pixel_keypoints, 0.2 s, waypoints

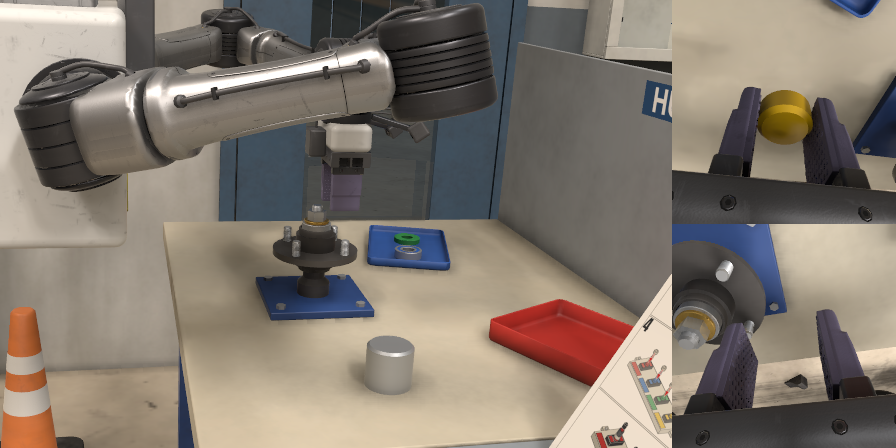R 5 -37 1174, -6 96 27, 23 28 -93, 44. L 2 -69 1487, -6 96 27, 22 28 -93, 33. Base. Camera 471, 6 -96 -28

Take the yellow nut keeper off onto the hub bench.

R496310536487431534497447536 L506350530503454540501449519 B500500500
